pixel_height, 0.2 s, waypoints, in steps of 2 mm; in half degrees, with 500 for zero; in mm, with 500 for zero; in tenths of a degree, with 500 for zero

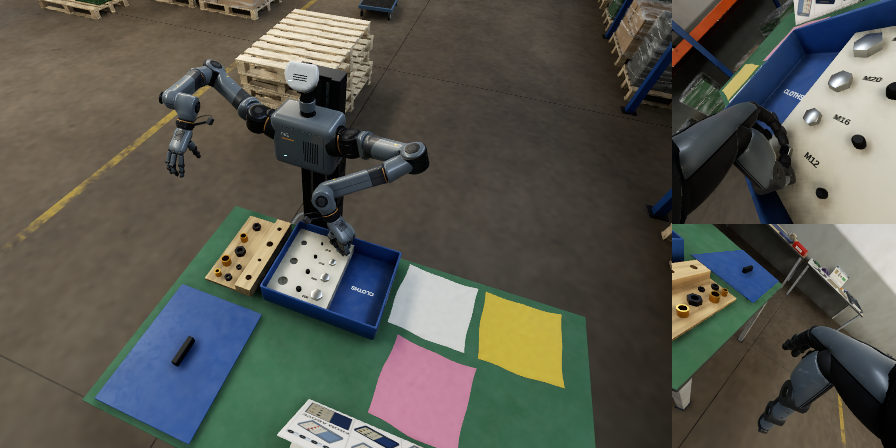R -542 926 1091, 0 100 0, -38 0 -92, 96, tips 17 -13 122, 29 106 123, 6 107 125, -18 107 121. L 48 1093 815, 0 100 0, -76 0 65, 6, tips 17 -29 108, 25 -57 110, 6 -45 63, -14 -42 56. Base. Camera 1985, 2 76 65, 100 -3 0

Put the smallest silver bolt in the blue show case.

R188163530 L339249446500500500494t501498499i499506496m500500500r500500500 B500500500
